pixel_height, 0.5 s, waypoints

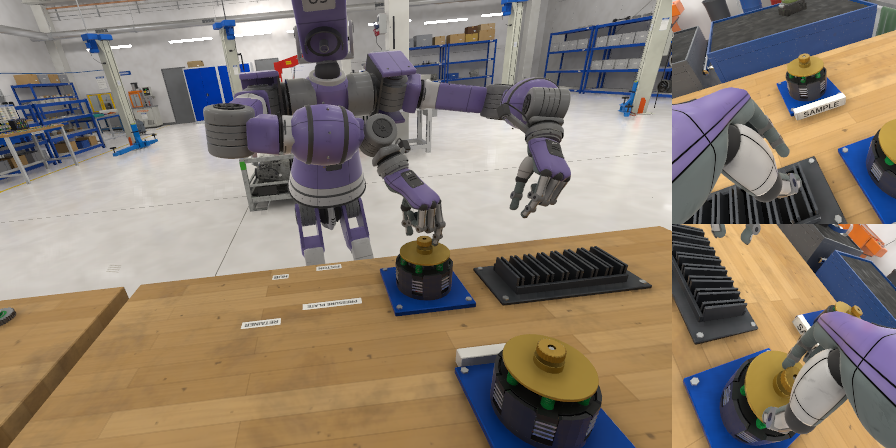R 148 319 616, 0 100 0, 61 0 -79, 30, tips 15 18 124, 15 82 126, 7 44 74, -10 40 66. L 343 273 607, -38 93 -2, -7 0 100, 11, tips 15 -28 124, 15 -66 126, 6 -43 74, -10 -40 66. Base. Camera 440, -4 41 91, 100 9 0

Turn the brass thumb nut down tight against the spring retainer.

R401234121500492500498t500500500i499495500m500500499r500500499 L519206168501500500499t500500500i500500500m500500500r500500500 B500500499
